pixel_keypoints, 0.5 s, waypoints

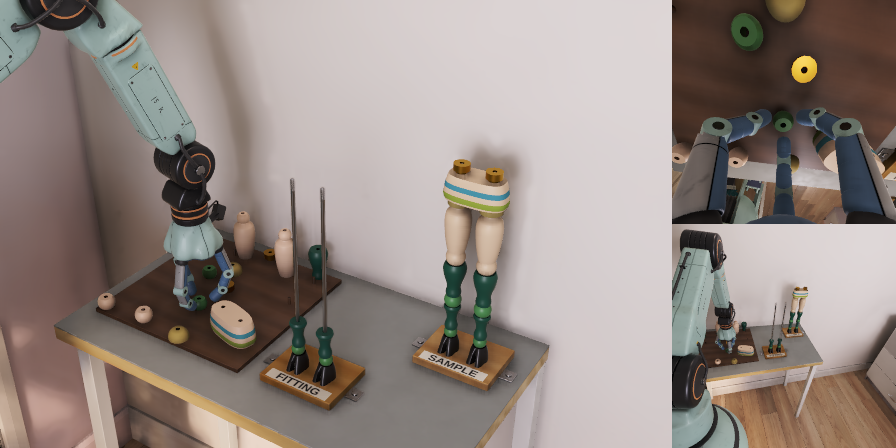R -233 120 1502, 1 87 49, 62 38 -69, 34, tips 0 -25 146, 21 12 147, -22 12 146. Camera 1620, -1 -87 -50

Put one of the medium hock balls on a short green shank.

R357520503356601501370620504t500502500i498499500m502499500
